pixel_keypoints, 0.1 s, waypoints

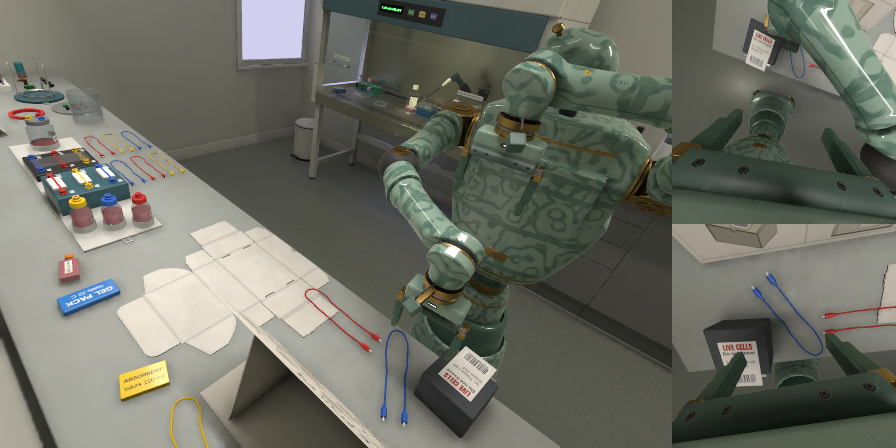R 172 224 712, -14 82 55, -79 -43 44, 110. L 289 -53 678, -13 82 55, -79 -42 44, 110. Base. Camera 705, 13 -82 -55

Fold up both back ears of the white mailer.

R602602499 L674367501617438501684477501 B507458497
